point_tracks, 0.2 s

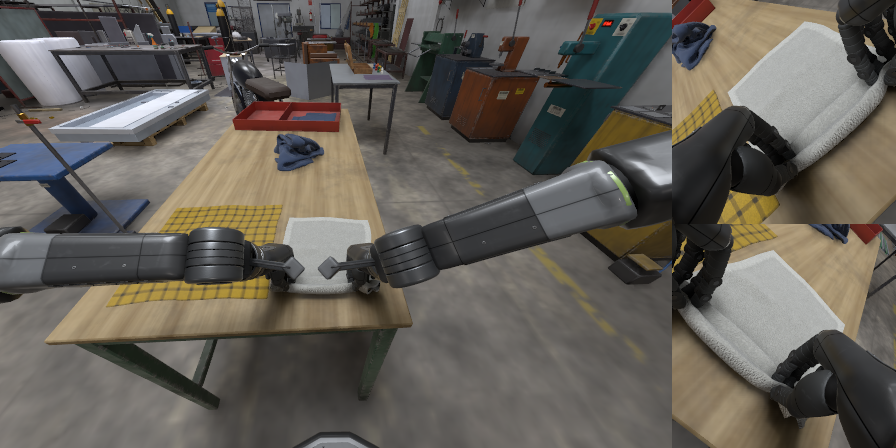R 44 133 500, -6 78 62, -23 -62 75, 2, tips 17 41 124, 22 58 127, 5 57 126, -13 50 122, -27 51 110. L -111 133 502, 7 78 62, -22 62 -75, 1, tips 16 -40 124, 21 -57 126, 3 -56 125, -13 -48 122, -28 -50 109. Base. Camera 1268, 0 -74 -67
0: (362.0, 243.4, 0.426)
1: (355.9, 286.4, 0.492)
2: (353.1, 278.4, 0.509)
3: (0.017, 0.041, 0.124)
4: (0.022, 0.058, 0.127)
5: (0.005, 0.057, 0.126)
6: (-0.013, 0.050, 0.122)
7: (-0.027, 0.051, 0.110)
10: (272.3, 243.6, 0.427)
11: (283.5, 286.1, 0.494)
12: (287.2, 278.3, 0.510)
13: (0.016, -0.040, 0.124)
14: (0.021, -0.057, 0.126)
15: (0.003, -0.056, 0.125)
16: (-0.013, -0.048, 0.122)
17: (-0.028, -0.050, 0.109)
base: (0.000, 0.000, 0.000)

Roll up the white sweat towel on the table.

0: (361.5, 234.5, 0.437)
1: (356.1, 282.3, 0.491)
2: (353.4, 275.8, 0.507)
3: (0.021, 0.083, 0.099)
4: (0.019, 0.030, 0.114)
5: (0.005, 0.045, 0.120)
6: (-0.012, 0.049, 0.122)
10: (274.0, 234.6, 0.437)
11: (283.3, 282.2, 0.492)
12: (286.9, 275.6, 0.508)
13: (0.022, -0.081, 0.099)
14: (0.019, -0.030, 0.113)
15: (0.005, -0.042, 0.119)
17: (-0.028, -0.049, 0.109)
